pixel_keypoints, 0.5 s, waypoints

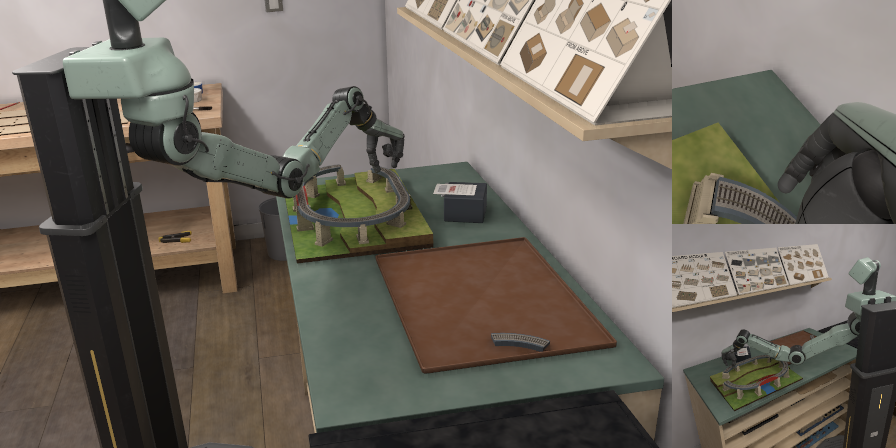R 151 -179 2213, 8 90 43, 87 -27 40, 23, tips 19 26 149, 20 85 150, 8 52 82, -13 49 72. Base. Camera 876, -6 -91 -42

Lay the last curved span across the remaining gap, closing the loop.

R560349458555412457569406460t500499500i500501500m499500506r500499506 B500500500
